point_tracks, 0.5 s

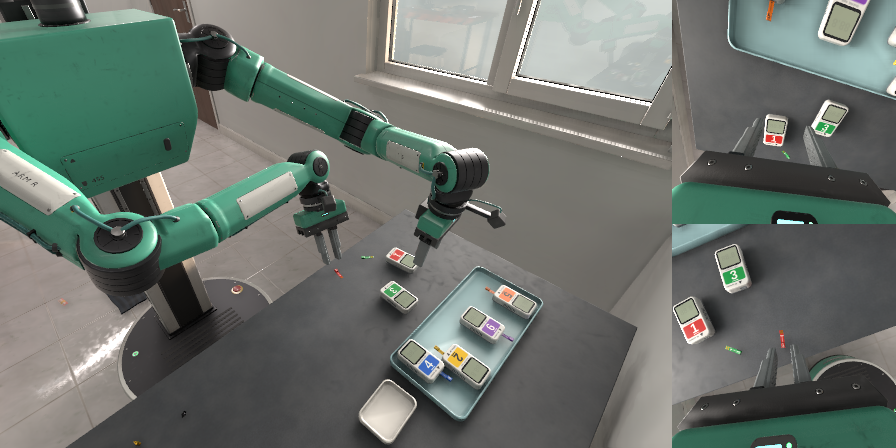R -10 74 786, 24 92 30, -83 36 -42, 20. L 195 58 732, -8 72 69, -64 49 -59, 60. Camera 589, -2 -78 -63
0: (317.4, 206.2, 0.750)
1: (338.1, 251.8, 0.795)
2: (323.4, 258.7, 0.778)
10: (443.3, 208.1, 0.649)
11: (417.1, 260.5, 0.708)
12: (435.1, 240.2, 0.755)

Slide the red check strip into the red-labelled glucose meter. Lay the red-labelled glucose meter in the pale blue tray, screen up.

10: (438.6, 218.4, 0.686)
11: (403.6, 259.6, 0.755)
12: (420.8, 240.0, 0.802)
